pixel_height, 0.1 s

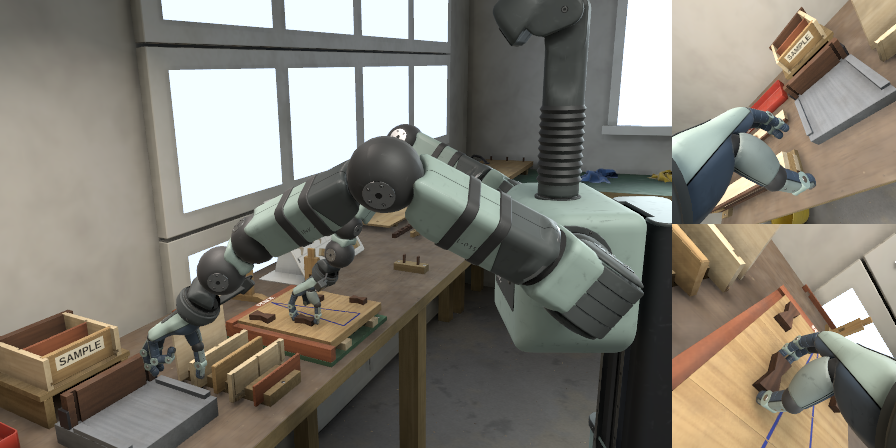R -94 578 1309, 1 100 -1, -85 1 52, 48, tips 13 10 104, 21 70 105, 5 71 105, -9 36 46. L -266 442 819, -1 100 0, 97 1 -26, 62, tips 13 -2 104, 20 -76 105, 5 -76 105, -9 -34 55. Base. Camera 642, -1 25 97, 100 4 0

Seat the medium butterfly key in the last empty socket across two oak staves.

R305316066500500500502t501499500i500502500m500502500r500500500 L177368200t500500500i500500500m500500500r500500499 B500500500
